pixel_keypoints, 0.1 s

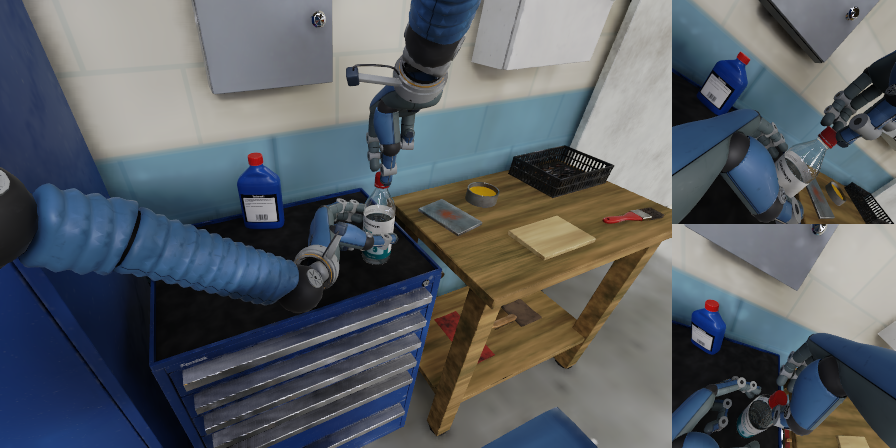R 108 -126 767, 0 82 58, -6 -58 82, 41, tips 27 42 198, 42 109 200, 11 109 199, -18 65 105. L 88 3 841, 80 -6 60, 54 49 -68, 101, tips 27 -11 198, 42 -139 200, 11 -137 200, -18 -65 106. Camera 1564, 0 -81 -58

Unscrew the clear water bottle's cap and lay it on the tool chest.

R550348512548436508543416514t500497501i500501500m500500501r500500501 L502504513555517517526484509t500498500i500503500m500502500r500500500
